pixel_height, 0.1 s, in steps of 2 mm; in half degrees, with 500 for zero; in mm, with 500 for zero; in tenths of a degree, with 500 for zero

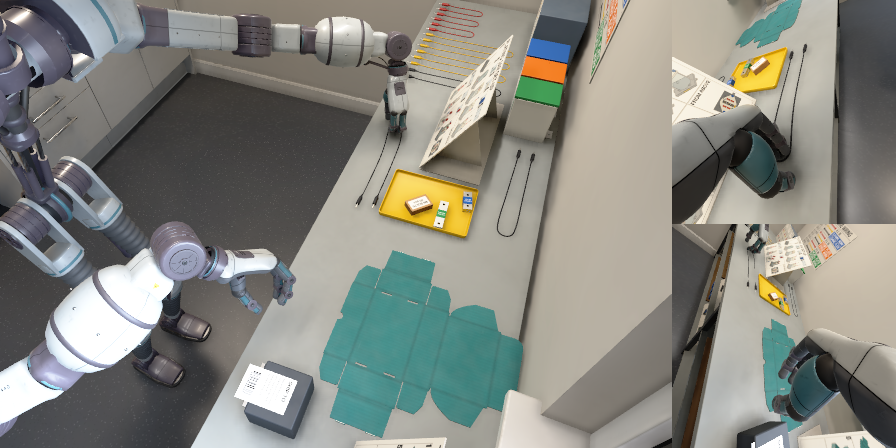R -158 903 500, 20 94 -28, 82 0 57, 30, tips 22 33 153, 30 83 154, 6 83 154. L 173 1073 1276, -6 98 20, -26 -21 94, 30, tips 21 -32 153, 30 -83 155, 6 -84 154. Base. Camera 1878, -1 79 61, 100 1 0

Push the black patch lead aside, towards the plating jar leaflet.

R267299487500500500499t500500500i500500500m500500500 L392118401502498500501t500500500i499498500m500500500 B500500500
